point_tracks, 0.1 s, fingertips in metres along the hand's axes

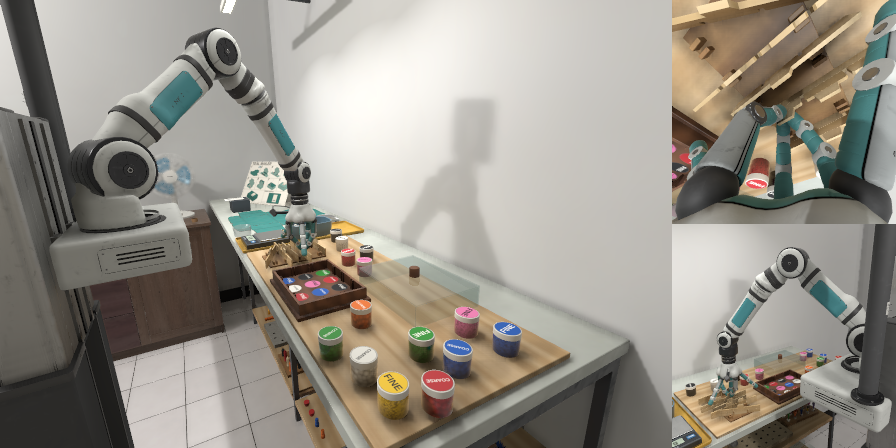R -114 74 1116, 4 97 26, 90 -15 41, 2, tips 0 -8 146, 112 -36 130, 6 7 147, -6 7 147, -112 -36 130. Base. Camera 1264, -4 -97 -25
0: (299.5, 210.7, 1.085)
1: (299.1, 244.9, 1.111)
2: (305.0, 243.8, 1.120)
3 thumb: (0.000, -0.008, 0.146)
4 index: (0.112, -0.036, 0.130)
5 middle: (0.006, 0.007, 0.147)
6 ring: (-0.006, 0.007, 0.147)
7 little: (-0.112, -0.036, 0.130)
base: (0.000, 0.000, 0.000)

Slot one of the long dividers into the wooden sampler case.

0: (299.3, 210.5, 1.084)
1: (297.9, 245.0, 1.109)
2: (305.8, 243.5, 1.121)
3 thumb: (0.000, 0.015, 0.129)
4 index: (0.106, -0.034, 0.135)
5 middle: (-0.008, -0.010, 0.131)
6 ring: (0.008, -0.010, 0.131)
7 little: (-0.106, -0.034, 0.135)
